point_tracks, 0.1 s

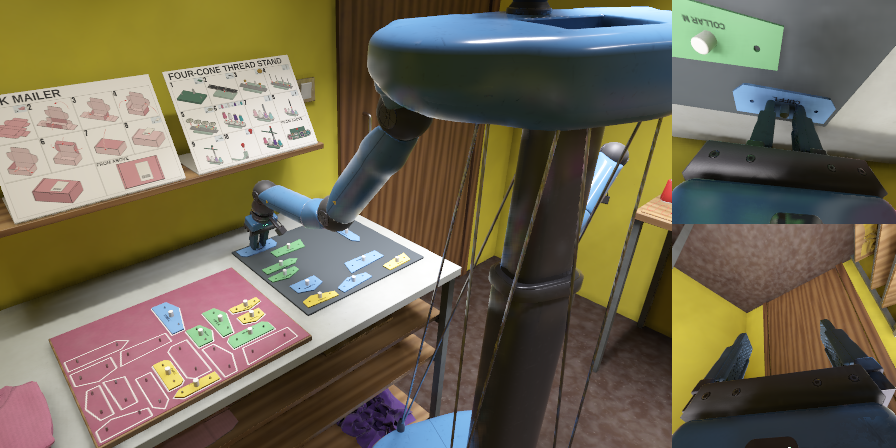R 739 -84 1582, -16 48 86, -95 16 -26, 94. L -258 63 1644, -21 71 67, -78 30 -55, 26. Base. Camera 846, -2 -89 -46
0: (590.3, 175.4, 1.479)
1: (582.5, 194.1, 1.597)
2: (552.6, 199.2, 1.567)
10: (260.7, 216.1, 1.563)
11: (250.8, 244.5, 1.631)
12: (262.7, 240.0, 1.656)
base: (0.000, 0.000, 0.000)

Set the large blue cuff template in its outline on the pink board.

0: (590.3, 175.4, 1.479)
1: (582.5, 194.1, 1.597)
2: (552.6, 199.3, 1.567)
10: (260.7, 216.1, 1.563)
11: (254.1, 243.2, 1.638)
12: (259.3, 241.2, 1.649)
